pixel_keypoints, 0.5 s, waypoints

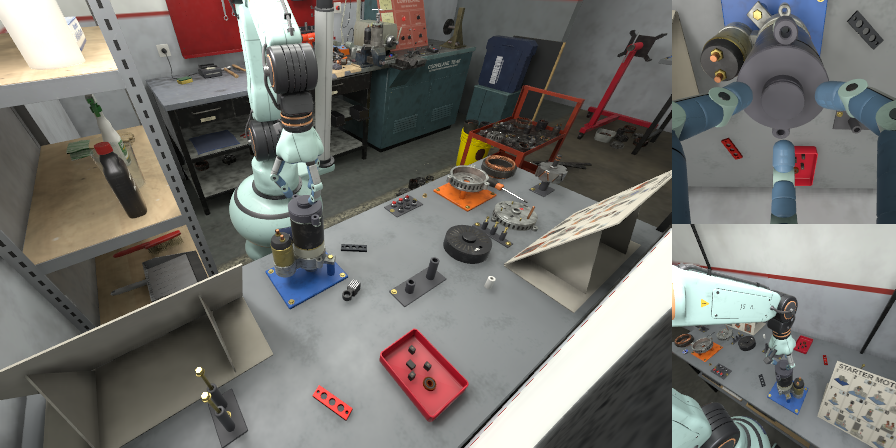R -72 -74 674, 1 76 65, 100 -7 7, 50, tips 0 -33 146, 29 16 147, -29 16 146. Base. Camera 658, -1 -76 -65

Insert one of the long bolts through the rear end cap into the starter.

R453371442450449456470451441t500514500i488493499m511493500
